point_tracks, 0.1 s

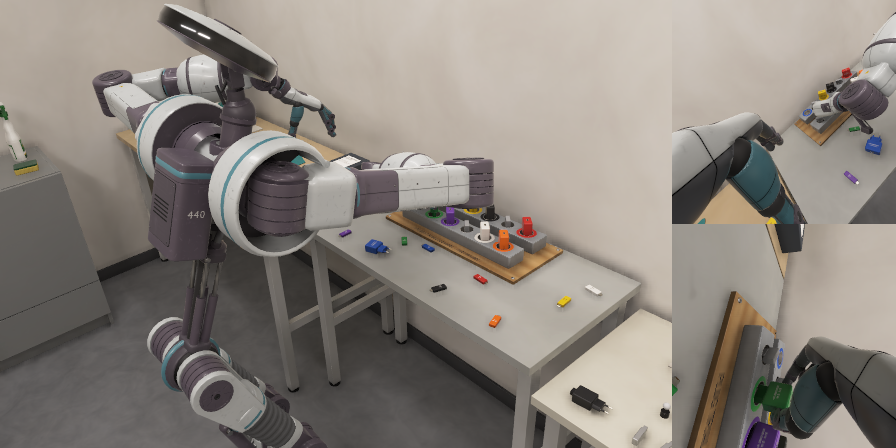R 308 -76 1896, 86 48 15, 13 -50 85, 22, tips 22 29 153, 22 87 154, 9 55 78. L -79 -281 1880, 9 86 50, -92 26 -29, 119, tips 22 14 152, 30 -130 154, 6 -130 154. Base. Camera 1008, -9 -86 -50
0: (398.9, 181.2, 1.879)
1: (430.5, 202.6, 1.878)
2: (430.4, 196.5, 1.914)
3: (0.022, 0.029, 0.153)
4: (0.022, 0.087, 0.154)
5: (0.009, 0.055, 0.078)
10: (306.0, 99.0, 1.821)
11: (289.8, 140.1, 1.860)
12: (330.3, 130.5, 1.901)
13: (0.022, 0.014, 0.152)
14: (0.030, -0.130, 0.154)
15: (0.006, -0.130, 0.154)
base: (0.000, 0.000, 0.000)

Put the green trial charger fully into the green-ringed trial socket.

0: (399.1, 182.0, 1.880)
1: (430.6, 202.3, 1.886)
2: (430.5, 198.4, 1.909)
3: (0.024, 0.058, 0.145)
4: (0.027, 0.058, 0.145)
10: (306.1, 99.0, 1.821)
11: (289.9, 140.2, 1.860)
12: (330.4, 130.6, 1.901)
